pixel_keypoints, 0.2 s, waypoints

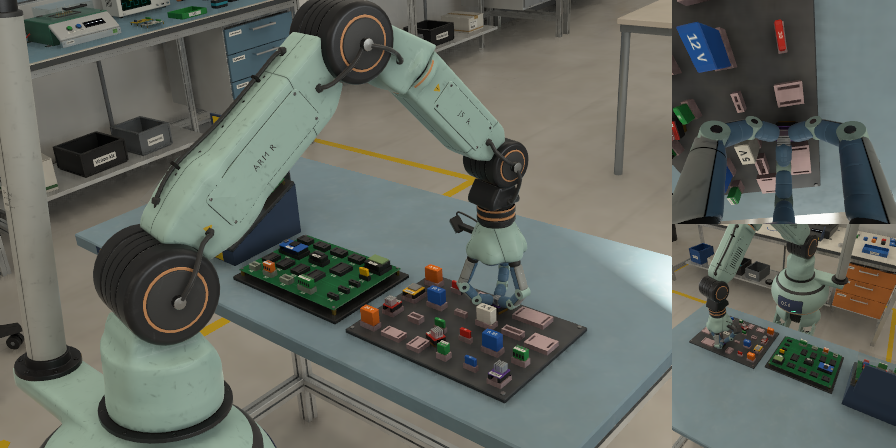R 264 129 1367, 9 90 42, 99 -13 6, 12, tips 0 -14 132, 12 7 132, -12 7 132. Base. Camera 740, -9 -90 -43

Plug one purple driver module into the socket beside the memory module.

R658512498652612499664610498t500508494i488493490m511494492 B500500500
